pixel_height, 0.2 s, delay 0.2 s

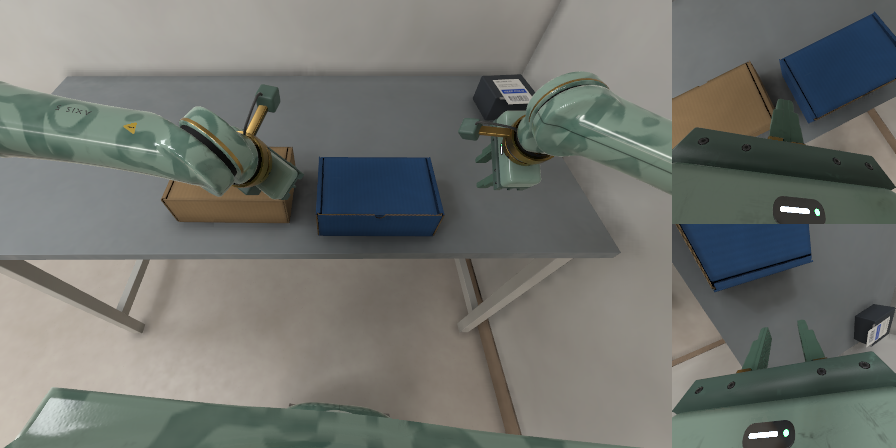R 275 400 391, 2 89 45, 2 -45 89, 38. L -84 371 367, 25 74 62, 78 23 -58, 0. Base. Camera 545, 0 83 56, 100 0 0

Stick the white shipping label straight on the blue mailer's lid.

R493167148505500500500 L288166174494507505500 B500500500
